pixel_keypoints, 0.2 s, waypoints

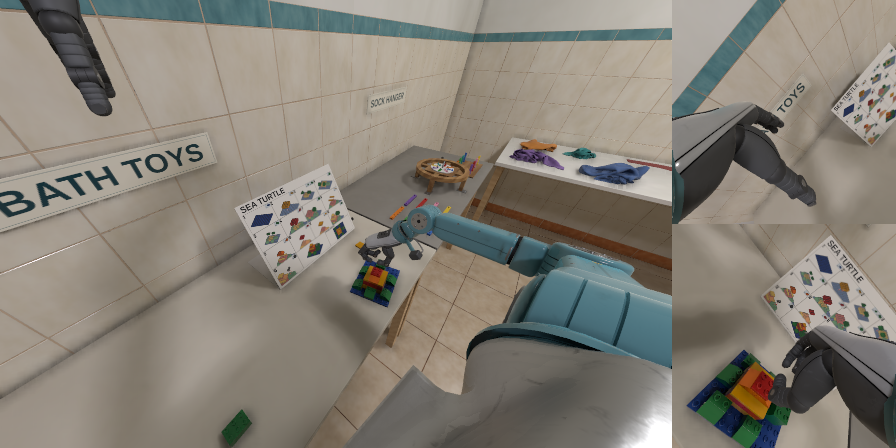R 122 123 706, 0 79 62, -91 -25 32, 5, tips 18 32 107, 18 62 108, 6 43 75. L -246 -135 231, 0 79 62, 63 48 -61, 96, tips 15 12 123, 21 -106 124, 4 -106 125. Base. Camera 634, 0 -79 -62

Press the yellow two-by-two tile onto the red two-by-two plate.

R543514500543560498533554502t500499500i500500500m500500499 L155085494263314496265294497 B481476546
